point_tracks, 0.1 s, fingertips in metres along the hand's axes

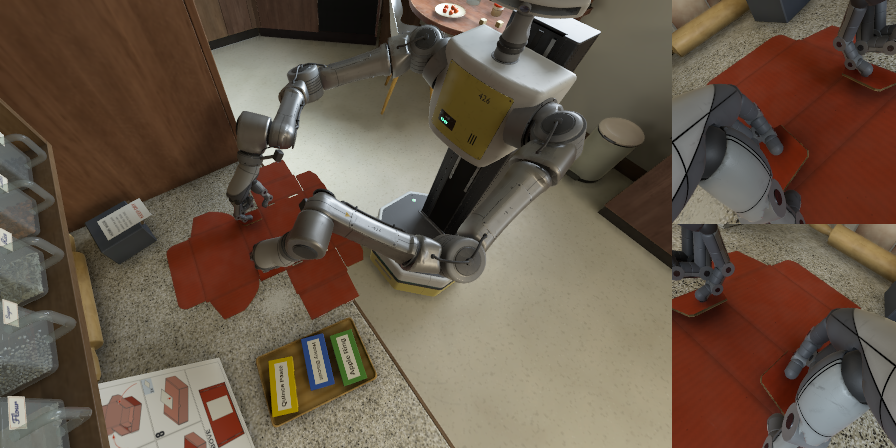R -222 -33 858, 23 61 76, -70 65 -31, 24, tips 15 23 122, 17 78 123, 7 47 81, -11 44 71. L -152 86 786, 4 29 96, 99 -16 1, 24, tips 15 -22 122, 17 -78 123, 6 -47 80, -11 -43 71. Base. Camera 1647, 0 -52 -85
0: (237.3, 181.4, 0.767)
1: (263.0, 206.6, 0.865)
2: (251.2, 216.3, 0.851)
3 thumb: (0.015, 0.023, 0.122)
4 index: (0.017, 0.078, 0.123)
5 middle: (0.007, 0.047, 0.081)
6 ring: (-0.011, 0.044, 0.071)
10: (265.1, 245.7, 0.672)
11: (285.3, 254.3, 0.787)
12: (268.7, 257.0, 0.786)
13 thumb: (0.015, -0.022, 0.122)
14 index: (0.017, -0.078, 0.123)
15 middle: (0.006, -0.047, 0.080)
16 ring: (-0.011, -0.043, 0.071)
base: (0.000, 0.000, 0.000)

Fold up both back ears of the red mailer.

0: (239.8, 186.8, 0.775)
1: (264.8, 210.8, 0.875)
2: (253.3, 220.9, 0.860)
10: (264.9, 245.8, 0.686)
11: (284.9, 254.6, 0.801)
12: (268.6, 256.6, 0.801)
13 thumb: (0.016, -0.023, 0.122)
16 ring: (-0.011, -0.044, 0.071)
